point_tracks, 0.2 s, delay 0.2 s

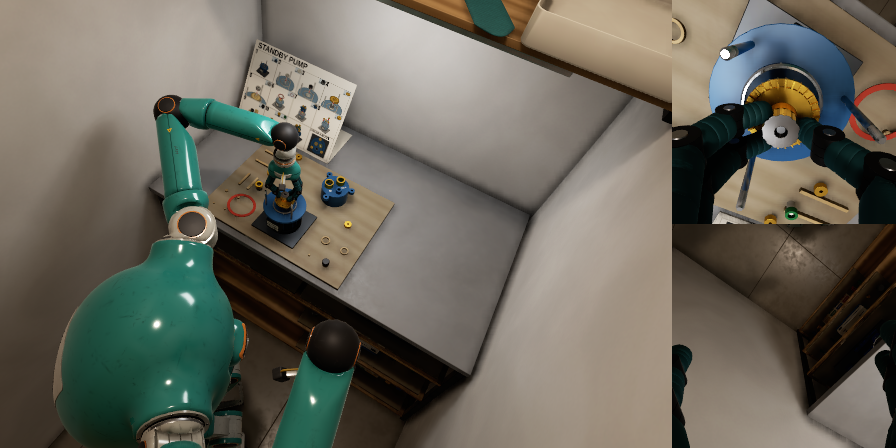R -28 298 752, -11 57 82, -16 -82 55, 126, tips 0 -75 146, 12 74 147, -12 74 147. L -155 -89 1249, -10 57 82, -99 -12 -4, 15, tips 0 16 145, 12 -16 146, -12 -15 147. Base. Camera 1145, 11 -57 -82
0: (325.1, 369.1, 0.654)
1: (325.2, 431.7, 0.712)
2: (314.1, 347.8, 0.792)
3: (0.000, -0.075, 0.146)
4: (0.012, 0.074, 0.147)
5: (-0.012, 0.074, 0.147)
10: (283.5, 166.2, 1.151)
11: (277.6, 192.6, 1.248)
12: (289.1, 194.0, 1.250)
13: (0.000, 0.016, 0.145)
14: (0.012, -0.016, 0.146)
15: (-0.012, -0.015, 0.147)
base: (0.000, 0.000, 0.000)

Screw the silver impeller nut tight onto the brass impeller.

0: (325.1, 369.0, 0.654)
1: (325.2, 431.7, 0.712)
2: (314.1, 347.7, 0.792)
10: (283.7, 166.3, 1.151)
11: (277.0, 192.6, 1.248)
12: (290.1, 194.2, 1.250)
13: (0.000, 0.019, 0.145)
14: (0.012, -0.019, 0.146)
15: (-0.012, -0.018, 0.147)
